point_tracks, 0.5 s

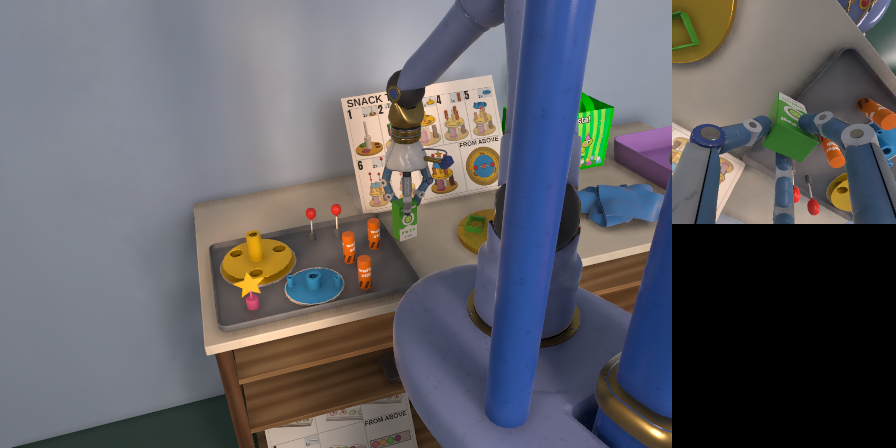R 152 -45 1169, 7 85 52, -90 28 -33, 31, tips 0 -23 146, 22 12 146, -20 11 146. Base. Camera 711, -7 -85 -52
0: (405.2, 150.9, 1.107)
1: (415.6, 199.0, 1.178)
2: (395.2, 205.3, 1.161)
3: (0.000, -0.023, 0.146)
4: (0.022, 0.012, 0.146)
5: (-0.020, 0.011, 0.146)
base: (0.000, 0.000, 0.000)

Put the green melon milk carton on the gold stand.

0: (432.8, 145.2, 1.129)
1: (439.9, 197.3, 1.182)
2: (424.1, 194.4, 1.199)
3: (0.000, -0.013, 0.143)
4: (0.008, 0.006, 0.140)
5: (-0.007, 0.005, 0.141)
